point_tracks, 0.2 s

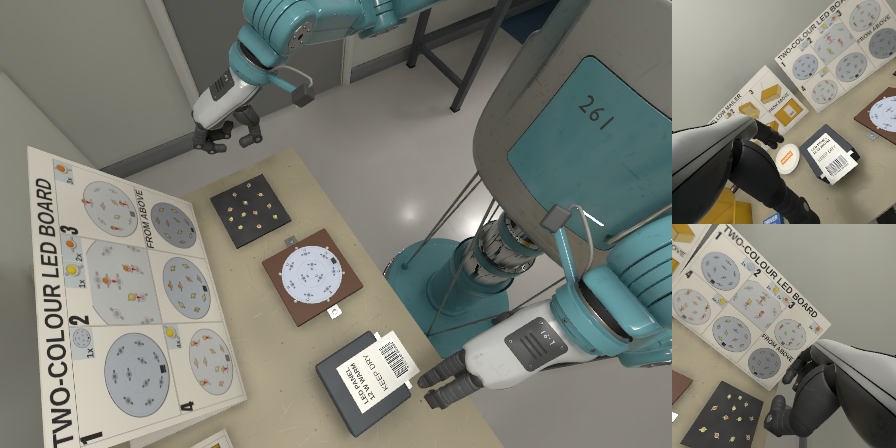R -169 -124 574, -4 45 89, -94 28 -19, 10, tips 17 28 107, 18 63 108, 6 43 74. L 156 160 418, -4 45 89, 85 -46 27, 96, tips 15 12 123, 21 -106 124, 4 -106 125. Base. Camera 1484, 4 -45 -89
0: (212.5, 89.8, 0.467)
1: (241.4, 145.4, 0.577)
2: (223.0, 149.8, 0.572)
3: (0.017, 0.028, 0.107)
4: (0.018, 0.063, 0.108)
5: (0.006, 0.043, 0.074)
10: (516.9, 342.5, 0.310)
11: (500.5, 330.6, 0.433)
12: (428.3, 385.4, 0.402)
13: (0.015, 0.012, 0.123)
14: (0.021, -0.106, 0.124)
15: (0.004, -0.106, 0.125)
base: (0.000, 0.000, 0.000)

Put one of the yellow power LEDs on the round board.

0: (210.4, 108.7, 0.491)
1: (237.3, 158.9, 0.601)
2: (221.9, 162.1, 0.596)
3: (0.017, 0.031, 0.106)
4: (0.018, 0.059, 0.107)
5: (0.006, 0.044, 0.075)
10: (516.8, 342.6, 0.310)
11: (500.4, 330.5, 0.433)
12: (428.2, 385.4, 0.402)
